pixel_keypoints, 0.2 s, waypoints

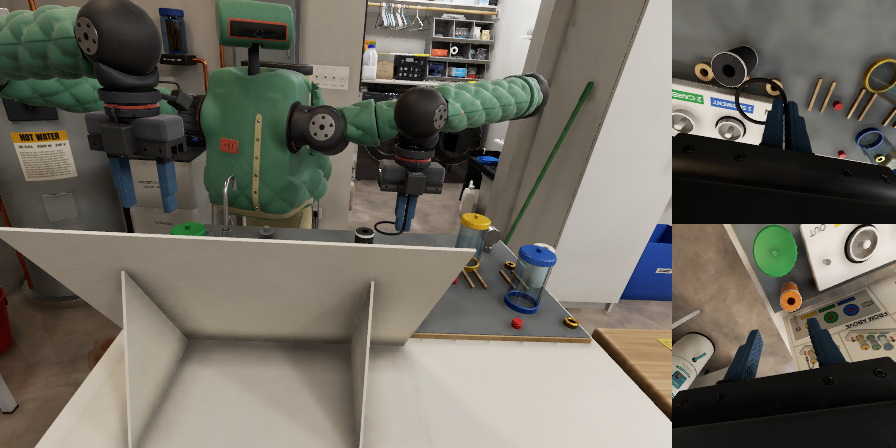R -271 -34 513, -6 90 43, 99 12 -11, 54. L 130 0 690, -6 90 43, 100 4 5, 5. Base. Camera 1314, 6 -90 -43

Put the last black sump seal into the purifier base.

R296335499288458499335467499 L558413457554507459544506460
